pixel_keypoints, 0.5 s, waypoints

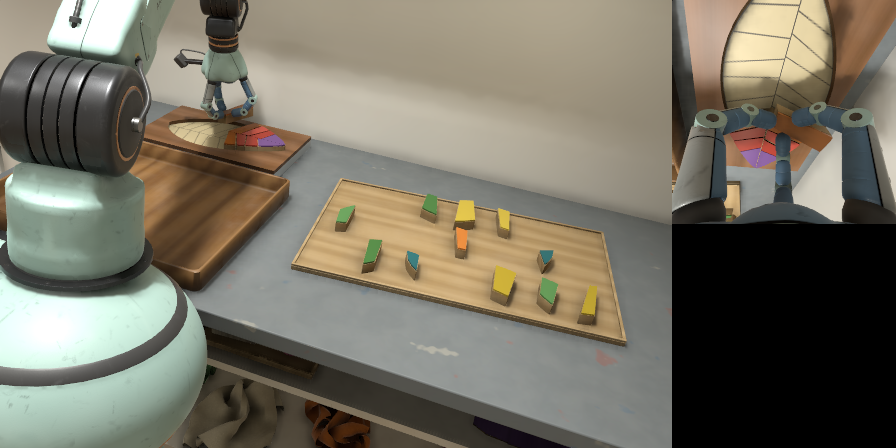R -237 -234 1376, -7 81 59, 55 -46 70, 22, tips 0 -18 131, 17 8 133, -17 9 133. Base. Camera 600, 10 -85 -51

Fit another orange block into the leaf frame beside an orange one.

R388260502385342506394337498t500500501i492499496m507500496 B500500500
